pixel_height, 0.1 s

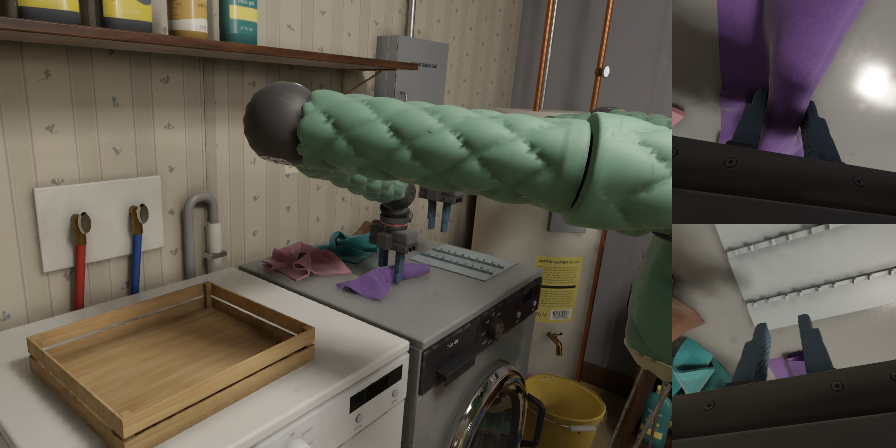R 290 348 1321, 0 100 0, 73 0 -68, 29. L 148 431 1149, 0 100 1, 73 1 -68, 33. Base. Camera 449, 1 26 97, 100 -4 0

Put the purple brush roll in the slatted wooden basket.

R437225101 L390275017499500499496 B500500500
